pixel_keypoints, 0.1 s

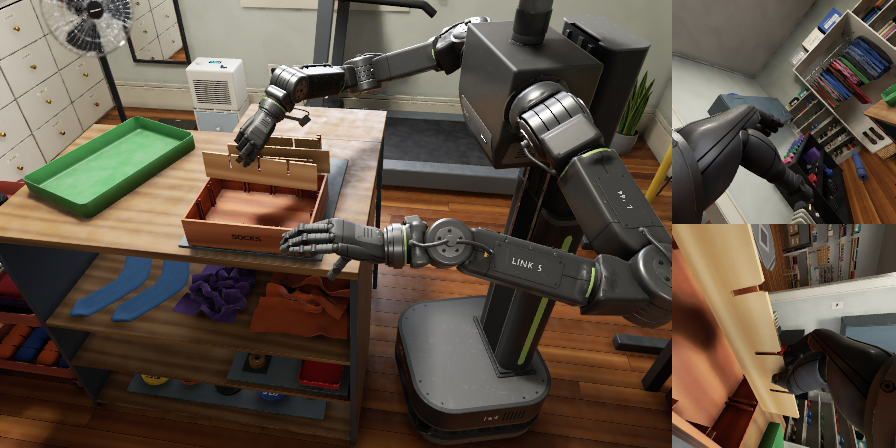R -212 -148 1106, -60 61 51, -11 57 -82, 0, tips 14 34 104, 21 45 106, 3 45 105, -8 36 47, -18 35 43. L -38 50 725, -75 49 44, 66 59 46, 81, tips 13 10 103, 18 -89 104, 3 -90 105, -11 -90 102, -24 -88 86. Base. Camera 1320, -2 -77 -64

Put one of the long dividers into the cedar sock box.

R435347505409401503407407503t504520491i497489496m501492496r500500500l500500500 L536489500m500500500 B500500500
